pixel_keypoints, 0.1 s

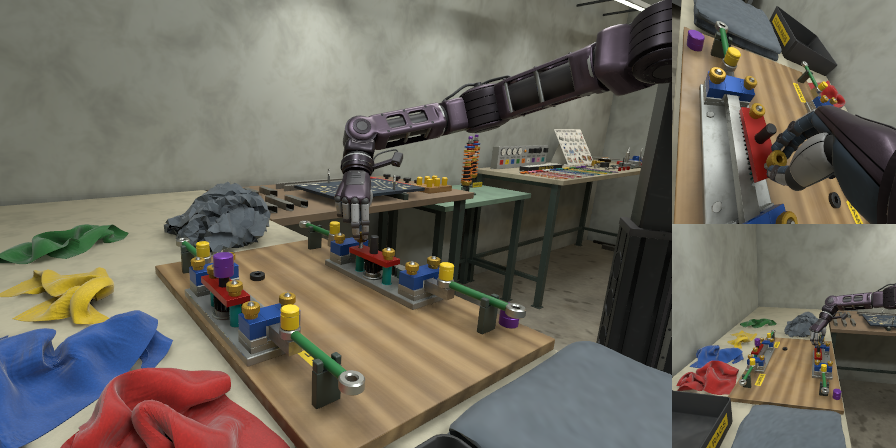R 48 17 791, 2 97 23, -16 23 -96, 14, tips 12 25 105, 20 50 106, 5 52 105, -8 36 47, -18 35 42. Base. Camera 319, 3 -97 -25

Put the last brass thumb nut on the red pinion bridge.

R523424501524516493523520510t503516495i498490496m500494497r500499501l501499501 B500500500
